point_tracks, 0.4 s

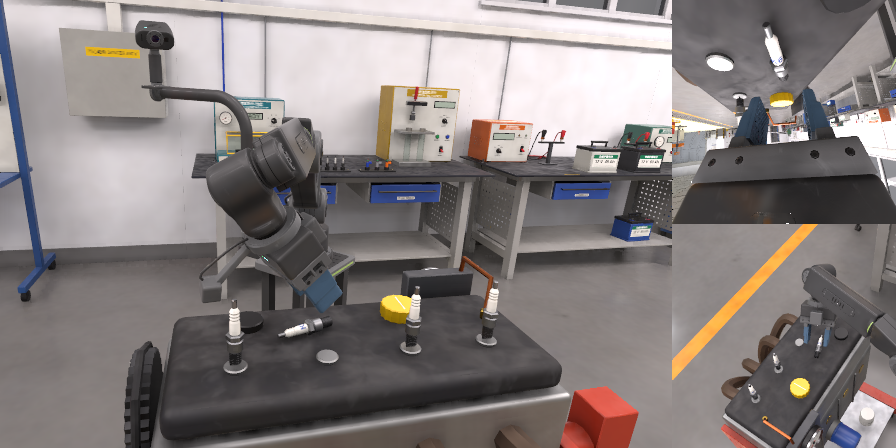R -27 84 597, 43 71 56, -55 -28 78, 45. Camera 330, 5 -95 -30
0: (267.1, 222.4, 0.531)
1: (327.6, 297.1, 0.572)
2: (302.1, 277.9, 0.623)

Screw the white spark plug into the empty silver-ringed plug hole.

0: (266.4, 227.5, 0.532)
1: (326.9, 301.3, 0.574)
2: (301.5, 281.6, 0.625)
